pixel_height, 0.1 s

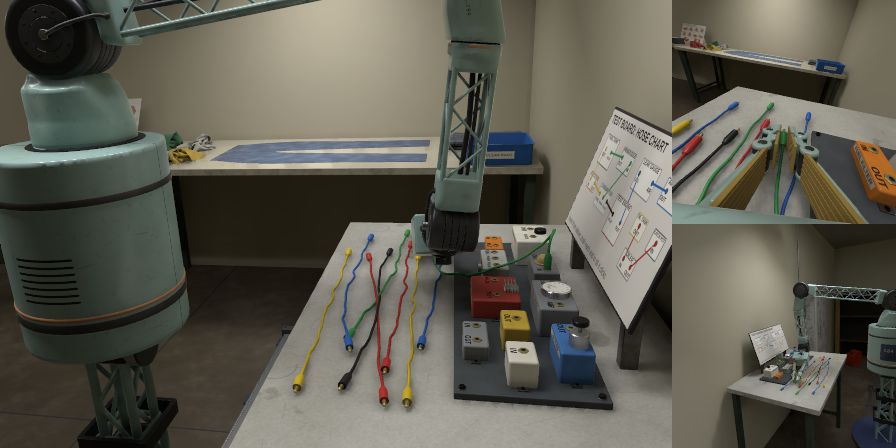R 203 483 1299, 3 42 91, 100 0 -3, 12. Base. Camera 501, -2 31 95, 100 5 0

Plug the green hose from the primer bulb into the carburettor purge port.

R430230047496499502495 B500500500
